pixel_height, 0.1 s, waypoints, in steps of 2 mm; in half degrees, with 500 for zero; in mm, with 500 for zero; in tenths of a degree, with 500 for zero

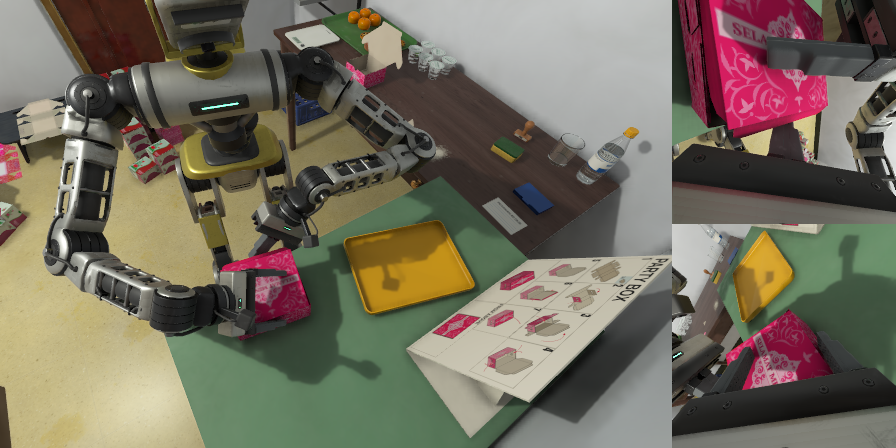R -71 643 253, 70 62 35, 4 45 -89, 88. L -133 645 351, -60 69 -40, -71 -69 -13, 0. Base. Camera 1570, 6 82 56, 100 -7 0

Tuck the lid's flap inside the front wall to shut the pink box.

R278296463499499499499 L255257461500501500501 B500500500
